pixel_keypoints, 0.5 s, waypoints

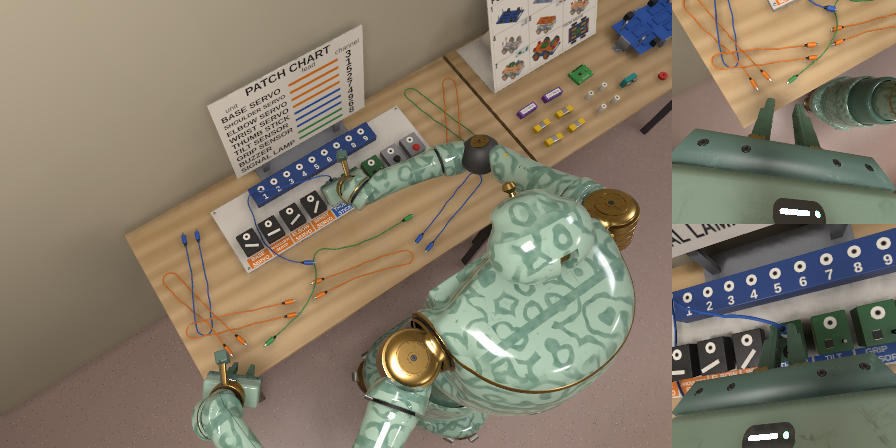R -9 -111 1477, -33 -17 93, 84 -51 20, 10. L -204 320 1193, 5 -15 99, 99 12 -3, 26. Base. Camera 1412, 1 -36 -93

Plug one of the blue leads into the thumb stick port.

R511450515493446514499440513 L394753500 B500500500
